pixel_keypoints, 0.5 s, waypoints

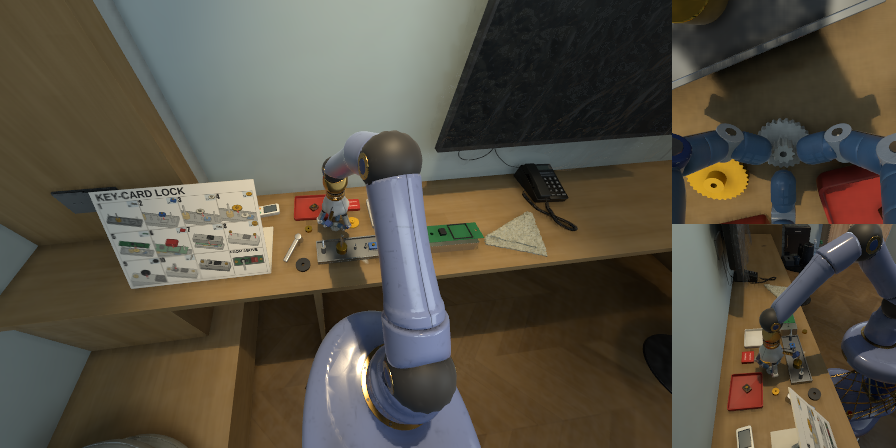R -1 1 881, 1 62 79, -72 -54 43, 21, tips 0 -18 132, 16 9 133, -16 9 133. Camera 701, 0 -63 -78

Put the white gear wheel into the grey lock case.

R499468511502504513496498507t500503500i498499500m503499500
